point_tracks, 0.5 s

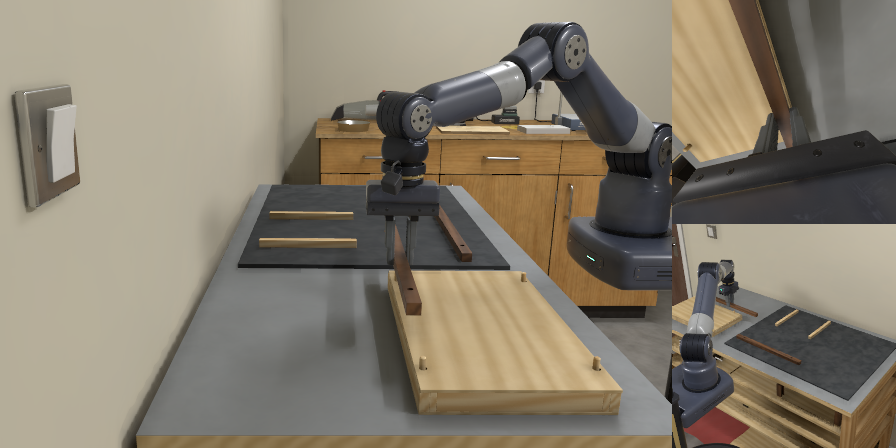R 103 52 1022, -1 96 27, -100 -1 0, 19. Base. Camera 409, 1 -96 -27
0: (401.7, 182.0, 0.990)
1: (411.0, 255.4, 1.022)
2: (386.7, 255.1, 1.022)
base: (0.000, 0.000, 0.000)

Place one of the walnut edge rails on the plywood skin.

0: (402.0, 182.7, 0.988)
1: (405.4, 256.1, 1.020)
2: (392.7, 255.9, 1.020)
base: (0.000, 0.109, 0.002)
